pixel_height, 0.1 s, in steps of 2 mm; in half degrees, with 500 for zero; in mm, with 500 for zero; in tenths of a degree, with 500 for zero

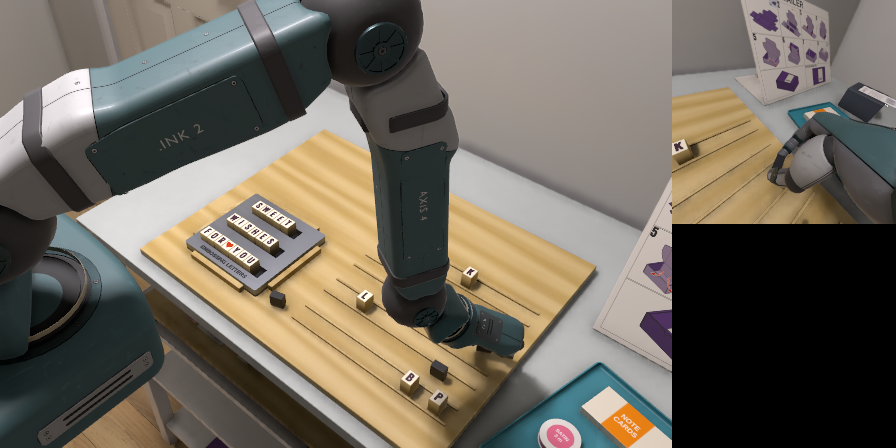R 206 778 595, 5 89 45, 96 9 -27, 8, tips 15 31 124, 15 64 125, 7 44 71. Base. Camera 1627, -1 68 74, 100 1 0

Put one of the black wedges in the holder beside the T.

R485327438496495501492t500506499i501495499m500500499
